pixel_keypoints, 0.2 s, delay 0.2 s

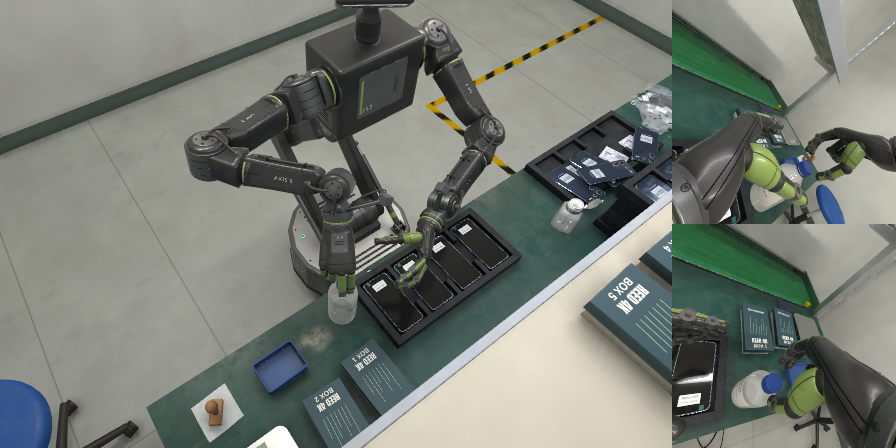R 19 118 1052, -1 57 82, 4 82 -57, 50, tips 15 14 124, 23 79 126, 7 79 125, -10 40 65, -22 40 59. L 123 86 1080, -93 33 -14, -35 -77 52, 96, tips 15 12 123, 21 -106 124, 4 -106 125, -12 -107 122, -28 -102 103. Camera 1129, 2 -57 -82

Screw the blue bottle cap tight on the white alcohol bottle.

R503502465501525471502570466t500500501i500500500m500500500r500501501l501499501 L598528500t500500500i500499500m500499500r500500500l500498499
